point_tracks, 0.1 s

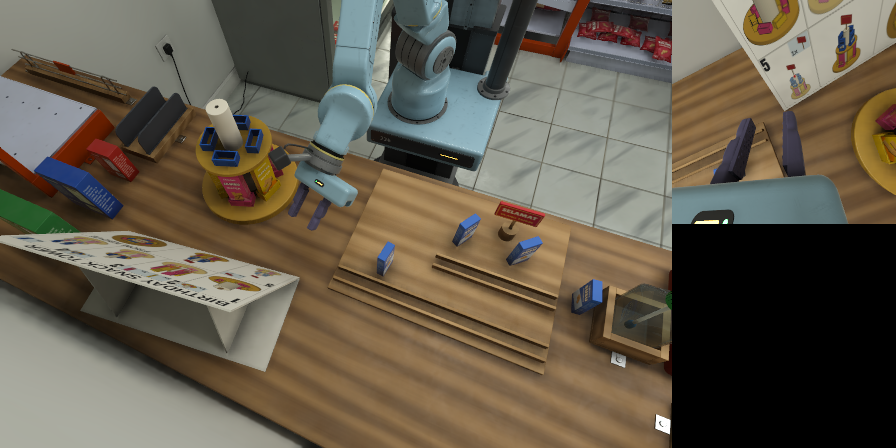R -68 -22 676, -45 84 29, -77 -53 35, 34. Base. Camera 1604, -7 -48 -87
0: (326.9, 148.5, 0.641)
1: (307.6, 218.3, 0.666)
2: (285.1, 202.3, 0.685)
base: (0.000, 0.000, 0.000)

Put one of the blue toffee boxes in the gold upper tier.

0: (330.5, 155.4, 0.646)
1: (320.1, 226.7, 0.668)
2: (294.4, 214.2, 0.684)
